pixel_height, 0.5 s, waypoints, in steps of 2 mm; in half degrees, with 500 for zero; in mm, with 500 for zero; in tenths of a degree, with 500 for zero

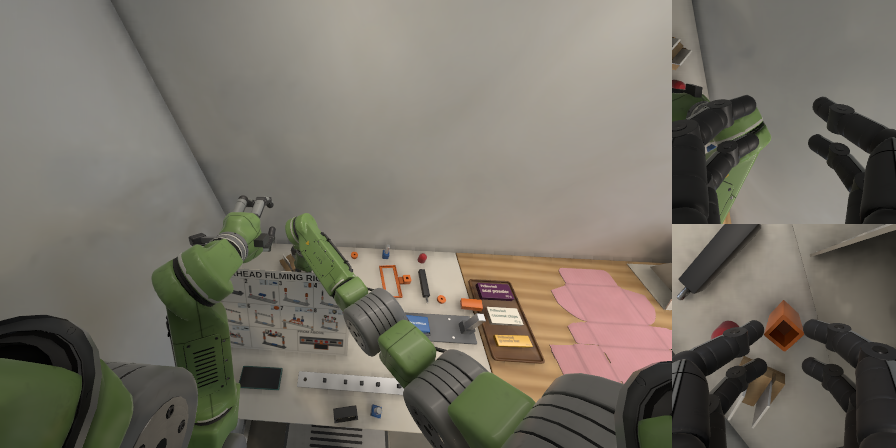R -91 767 405, 0 100 0, -38 0 -93, 31, tips 19 -23 147, 18 24 147, -18 24 146, -18 -24 146. L -168 413 358, 6 50 87, 1 -87 50, 46, tips 19 31 146, 18 -31 146, -18 -30 146, -18 31 147. Base. Camera 1666, 0 77 64, 100 0 0

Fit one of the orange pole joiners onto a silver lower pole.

R310278426500500500501t500500500i500500500m500500500r500500500 L262217627500500500499t500499500i500500500m500500500r500500500 B500500500
